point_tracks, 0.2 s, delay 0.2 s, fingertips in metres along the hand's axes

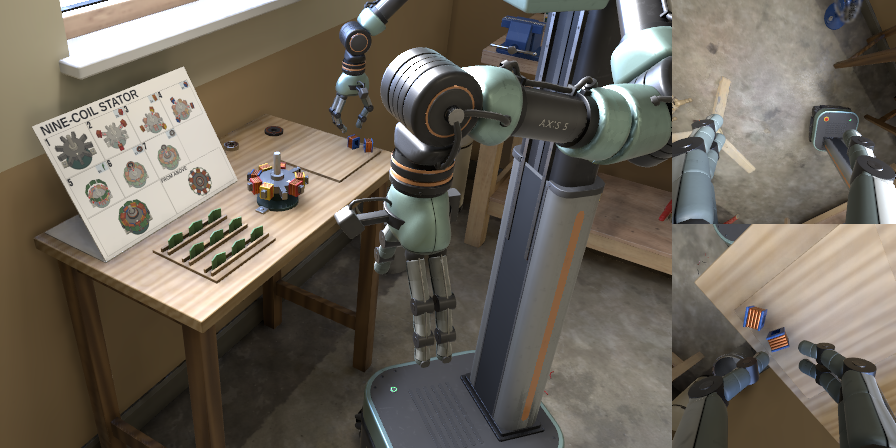R 40 -269 1810, -3 84 55, -91 20 -36, 32, tips 0 -25 145, 12 24 147, -12 24 147. L 75 84 718, -3 84 55, -29 -53 80, 126, tips 0 75 145, 12 -74 147, -12 -74 147. Base. Camera 835, 4 -84 -54
0: (352.0, 80.8, 1.745)
1: (358.4, 121.9, 1.820)
2: (341.1, 124.6, 1.801)
3 thumb: (0.000, -0.025, 0.145)
4 index: (0.012, 0.024, 0.147)
5 middle: (-0.012, 0.024, 0.147)
10: (416.4, 206.2, 0.653)
11: (381.8, 262.2, 0.776)
12: (432.8, 348.3, 0.660)
13 thumb: (0.000, 0.075, 0.145)
14 index: (0.012, -0.074, 0.147)
15 middle: (-0.012, -0.074, 0.147)
base: (0.000, 0.000, 0.000)

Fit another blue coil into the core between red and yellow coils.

0: (353.9, 81.9, 1.752)
1: (360.3, 122.7, 1.826)
2: (343.0, 125.5, 1.808)
3 thumb: (0.000, -0.024, 0.146)
10: (416.2, 206.5, 0.653)
11: (381.5, 262.5, 0.776)
12: (432.5, 348.6, 0.660)
base: (0.000, 0.000, -0.001)
